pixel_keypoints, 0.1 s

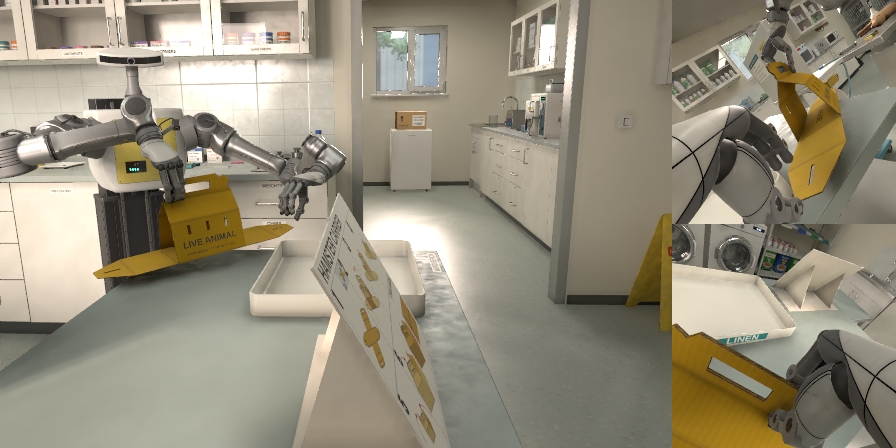R -389 -68 1309, 13 94 32, 58 19 -79, 0, tips 16 32 132, 24 46 133, 6 47 133, -11 51 131. L -131 -32 1545, -24 96 -16, 51 26 82, 40, tips 14 -22 134, 25 -78 135, 6 -79 136, -11 -79 131. Base. Camera 1236, -2 -97 -22

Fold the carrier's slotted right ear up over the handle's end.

R336389497343459498346462498t492530487i495485492m498488492r500500500 L463445501457507499447501504t500500500i499500500m500500500r500500500
